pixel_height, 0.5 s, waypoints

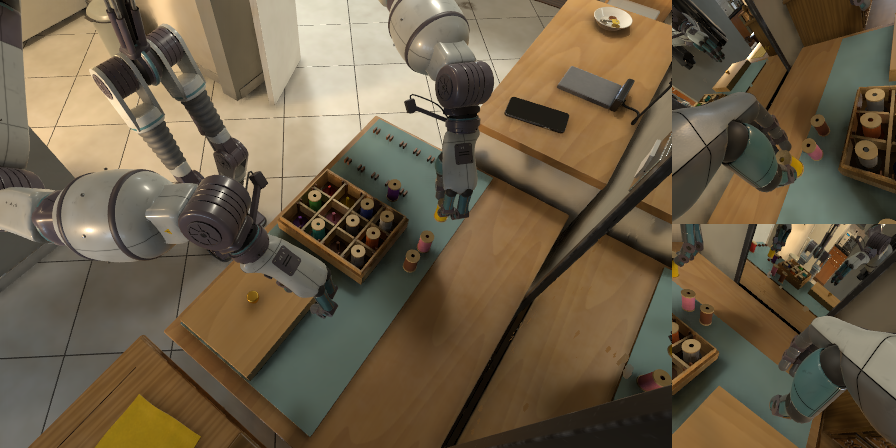R -66 717 290, -1 100 1, 89 1 -46, 42, tips 21 27 153, 30 89 154, 6 89 154. L 230 759 519, 0 100 1, -13 -1 99, 23, tips 21 -35 154, 30 -79 155, 5 -79 155. Camera 899, -1 85 52, 100 1 0

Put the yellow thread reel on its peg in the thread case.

R304292182500500500501t500500500i500500500m500500500 L357176142500500500486t500492499i500504499m500503499
